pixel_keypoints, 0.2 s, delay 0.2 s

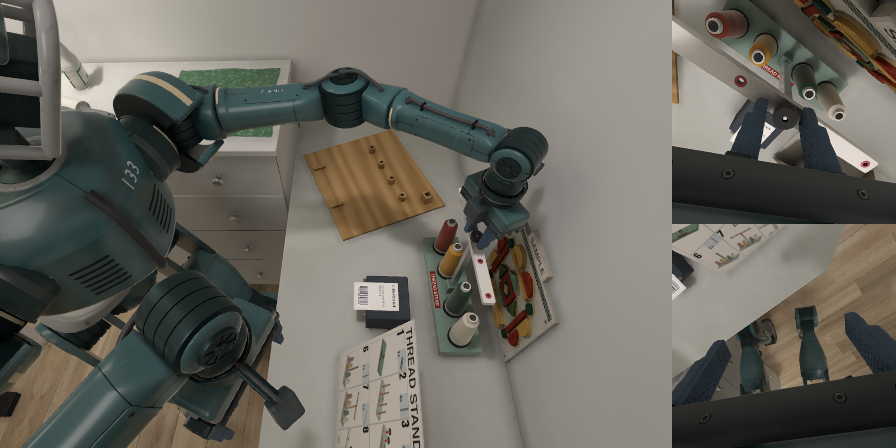R -105 194 460, 4 57 82, -41 76 -51, 110. L 265 20 699, 3 57 82, 39 75 -53, 31. Base. Camera 858, -4 -57 -82

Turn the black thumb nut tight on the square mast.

R387690499 L660453500653518513625510487 B500500500
